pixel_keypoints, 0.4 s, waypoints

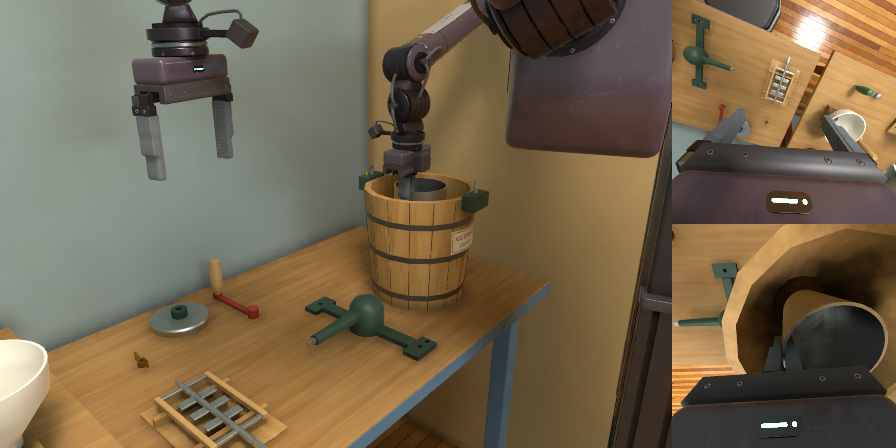R 149 -43 1133, 3 94 34, 64 -28 71, 3. L -176 -81 661, 2 94 34, -47 31 -83, 110. Base. Camera 573, -2 -94 -34

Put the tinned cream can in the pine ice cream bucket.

R569397504567482506571478502 L345248499318417499391385499 B500500500
